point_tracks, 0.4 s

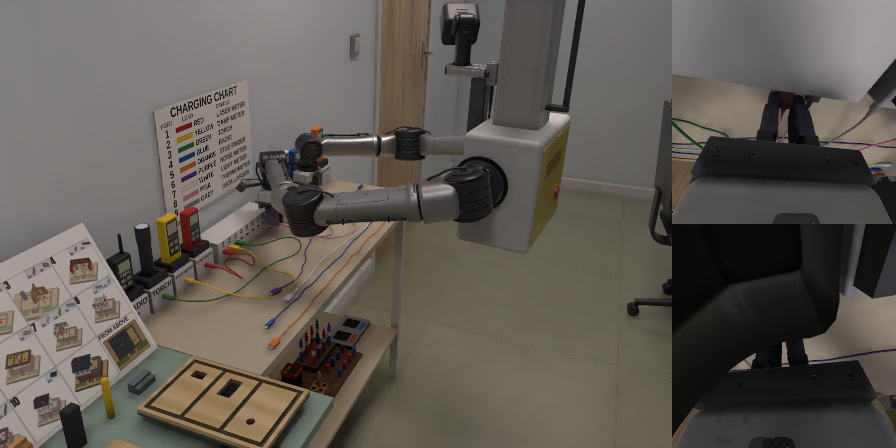R -98 -81 1965, -7 90 44, 40 -37 84, 11. L -179 -12 1805, 0 92 40, 41 -36 84, 15. Base. Camera 768, 0 -91 -41
0: (306.5, 162.4, 1.912)
1: (302.4, 199.3, 1.952)
2: (306.6, 196.1, 1.978)
10: (272.6, 180.4, 1.757)
11: (277.0, 216.8, 1.819)
12: (271.1, 221.1, 1.790)
base: (0.000, 0.000, 0.000)

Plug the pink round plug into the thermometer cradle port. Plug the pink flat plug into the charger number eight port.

0: (305.8, 162.7, 1.915)
1: (302.3, 199.0, 1.959)
2: (305.1, 196.8, 1.976)
10: (270.7, 180.5, 1.757)
11: (274.2, 217.6, 1.814)
12: (270.9, 220.2, 1.798)
